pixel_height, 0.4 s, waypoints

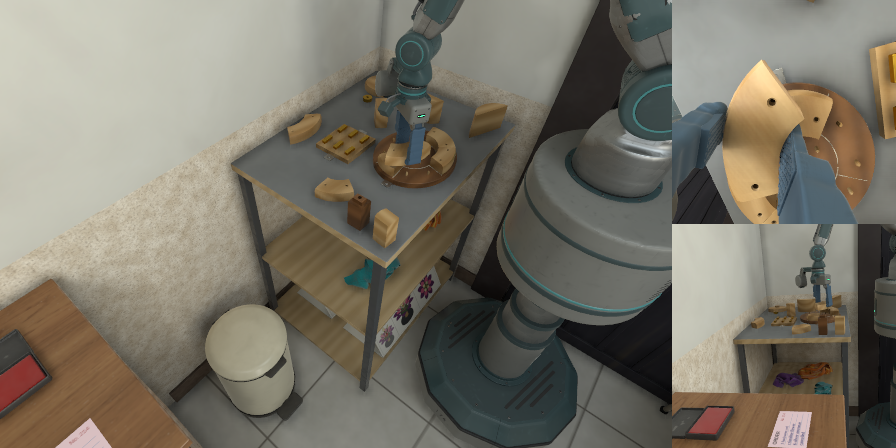R 162 614 804, -1 100 0, -30 0 95, 50. Base. Camera 705, 0 75 67, 100 0 0

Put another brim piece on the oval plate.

R418151072501534499489 B500500500
